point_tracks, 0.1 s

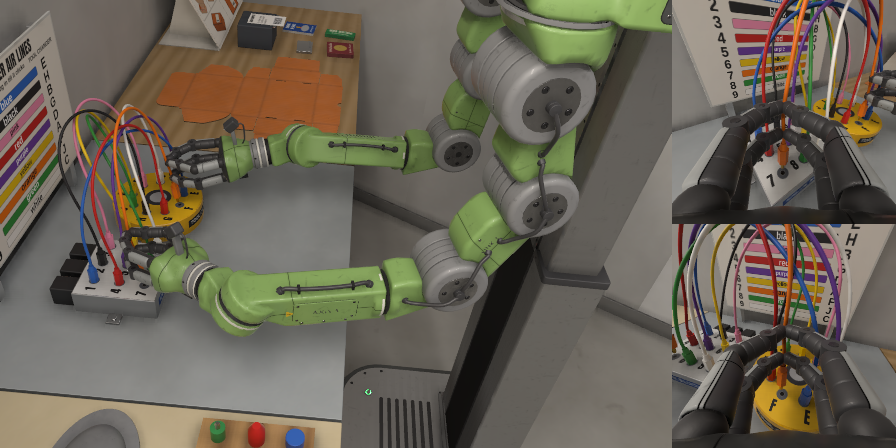R -311 -108 1170, -98 19 -11, -22 -72 66, 0, tips 19 -3 147, 18 7 148, -18 5 147, -18 -6 147. L -332 32 1001, -79 -32 52, 61 -47 64, 0, tips 18 4 147, 18 -6 148, -18 -7 148, -18 6 147. Base. Camera 839, 9 -76 -64
0: (236.0, 156.1, 1.183)
1: (174.6, 170.4, 1.163)
2: (174.1, 163.6, 1.176)
3: (0.019, -0.003, 0.147)
4: (0.018, 0.007, 0.148)
5: (-0.018, 0.005, 0.147)
6: (-0.018, -0.006, 0.147)
10: (182.6, 269.0, 0.939)
11: (139.6, 239.7, 1.008)
12: (129.7, 245.6, 0.995)
13: (0.018, 0.004, 0.147)
14: (0.018, -0.006, 0.148)
15: (-0.018, -0.007, 0.148)
16: (-0.018, 0.006, 0.147)
base: (0.000, 0.000, 0.000)

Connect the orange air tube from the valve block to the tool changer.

0: (237.4, 158.6, 1.190)
1: (176.3, 172.9, 1.170)
2: (175.9, 166.1, 1.183)
3: (0.019, 0.018, 0.135)
4: (0.018, -0.024, 0.129)
5: (-0.018, -0.025, 0.128)
6: (-0.018, 0.023, 0.130)
10: (185.1, 271.5, 0.941)
11: (142.0, 242.1, 1.009)
12: (132.2, 248.0, 0.996)
13: (0.018, -0.017, 0.136)
14: (0.018, 0.026, 0.128)
15: (-0.018, 0.023, 0.129)
16: (-0.018, -0.023, 0.129)
